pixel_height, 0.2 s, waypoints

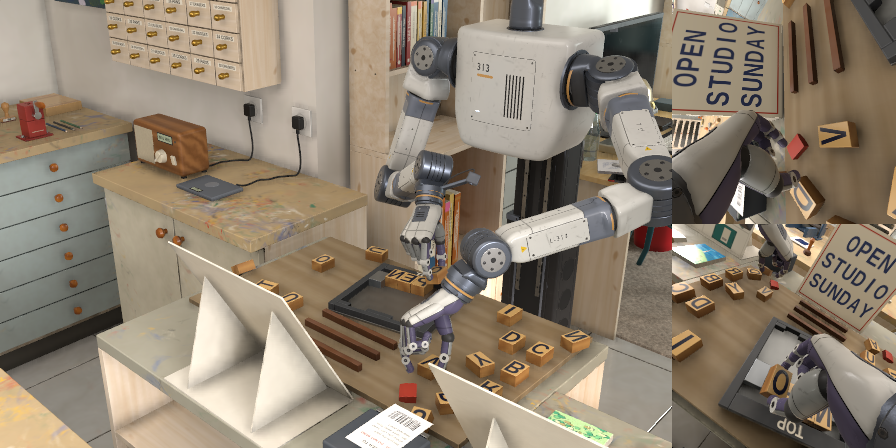R 196 746 1491, 21 97 -15, -56 0 -83, 25, tips 16 19 124, 16 74 125, 6 45 63, -10 42 56, -22 42 51. L 139 756 1144, 0 93 -37, 98 -8 -19, 23, tips 15 -21 125, 15 -73 126, 6 -43 74, -10 -40 66, -21 -39 60. Base. Camera 825, -1 39 92, 100 2 0

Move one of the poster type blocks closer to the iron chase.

R433268078500500500485t501517497i502483496m500500500r500500500l500500500 L419382070491524501501t500500500i500500500m500500500r500500500l500500500 B500500500
